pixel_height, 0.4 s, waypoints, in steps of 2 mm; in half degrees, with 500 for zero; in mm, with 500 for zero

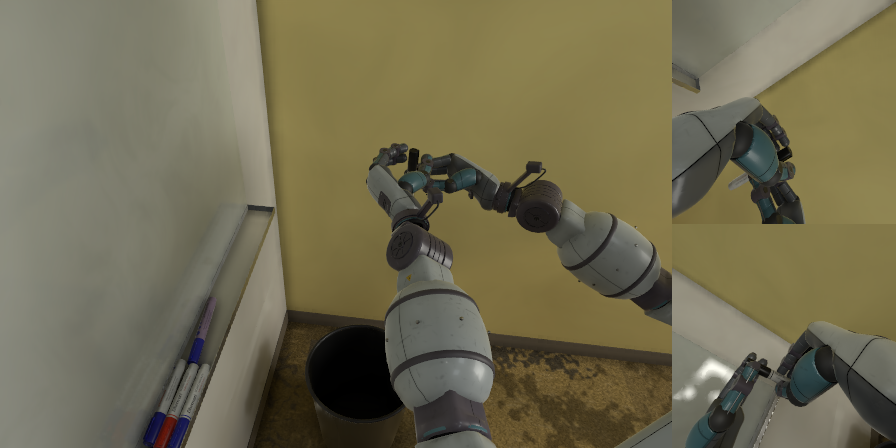R 165 591 846, -98 0 -22, -22 0 98, 10, tips 21 42 153, 28 72 155, 6 73 155. L 151 531 836, 52 -3 86, 86 1 -52, 30, tips 22 -33 153, 30 -83 154, 6 -83 154. Camera 1427, 0 64 76, 100 0 0

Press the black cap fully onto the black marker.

R415178418500500500490t503524491i501483493m500491496 L411158447501500499486t499492500i500507500m500508500
